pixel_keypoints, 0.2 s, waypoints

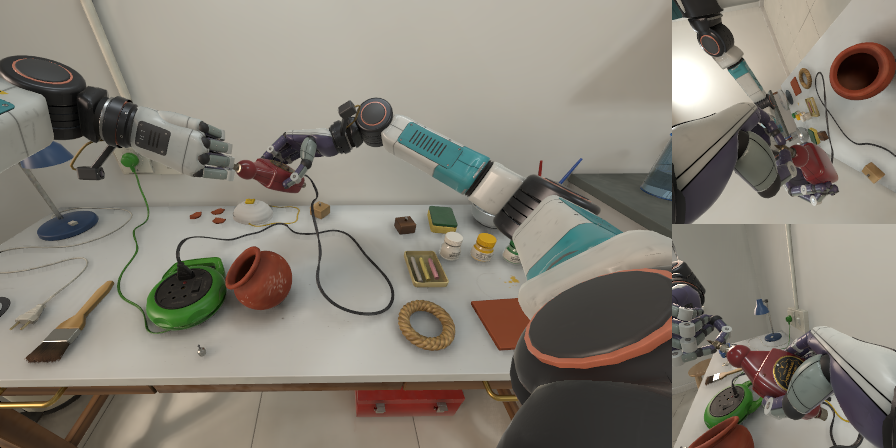R -121 -103 536, -60 80 -6, -74 -53 40, 67, tips 16 11 123, 20 94 122, 4 91 123, -12 98 121, -28 97 101. L -177 -99 449, 49 -4 87, -79 -44 43, 0, tips 18 -37 104, 20 -57 104, 7 -32 77, -8 -29 70, -17 -30 61. Camera 1200, 0 -82 -58

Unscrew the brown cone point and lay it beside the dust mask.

R475353498451434504428410492t502548481i500479501m501479497r500499501l501498501 L319389500392408500400413499t501490494i502512492m500501496r500501496l500500498
